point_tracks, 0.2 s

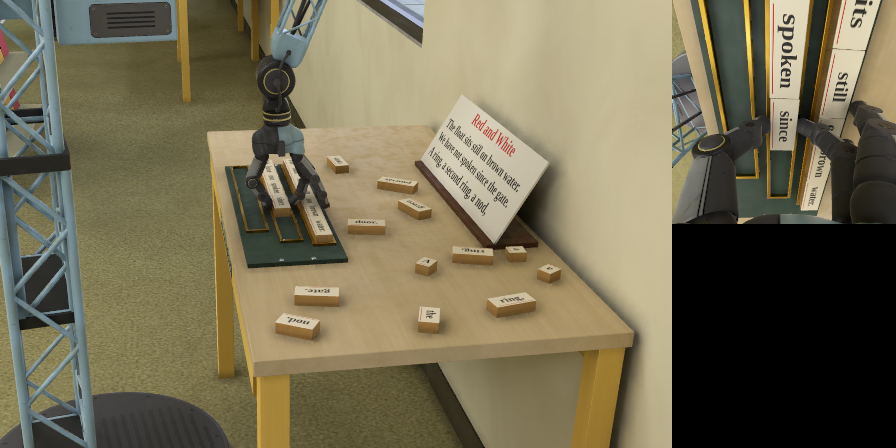R -124 -56 2025, 2 92 39, 98 -9 16, 31, tips 0 -29 175, 30 95 177, 0 26 178, -30 95 176. Base. Camera 754, 2 -93 -38
0: (277.3, 146.5, 1.978)
1: (268.1, 198.7, 2.021)
2: (290.9, 196.8, 2.030)
3: (0.000, -0.029, 0.175)
4: (0.030, 0.095, 0.177)
5: (0.000, 0.026, 0.178)
6: (-0.030, 0.095, 0.176)
base: (0.000, 0.000, 0.000)

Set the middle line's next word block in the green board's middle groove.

0: (277.4, 146.9, 1.979)
1: (267.8, 199.1, 2.022)
2: (291.3, 197.1, 2.030)
3: (0.000, -0.030, 0.176)
4: (0.030, 0.094, 0.177)
